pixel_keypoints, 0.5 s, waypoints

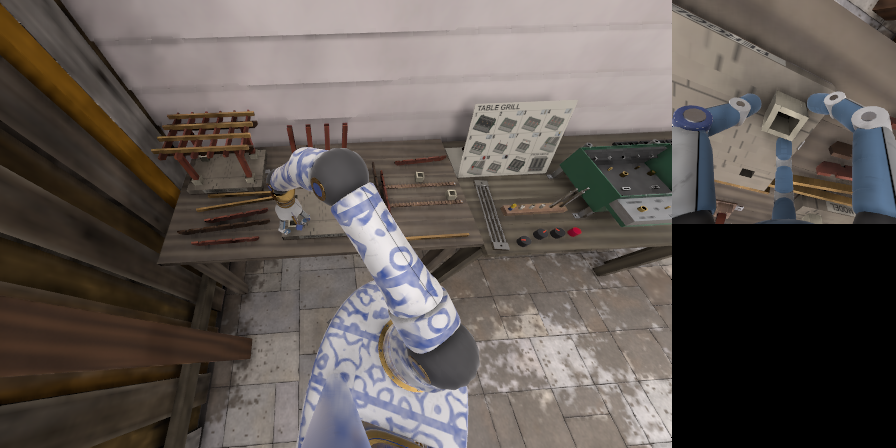R -163 -2 878, -1 48 88, -100 -1 0, 51, tips 0 -33 146, 29 17 147, -30 17 147. Base. Camera 824, 0 -49 -87

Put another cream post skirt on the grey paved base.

R464460445t500500500i500500500m500500500
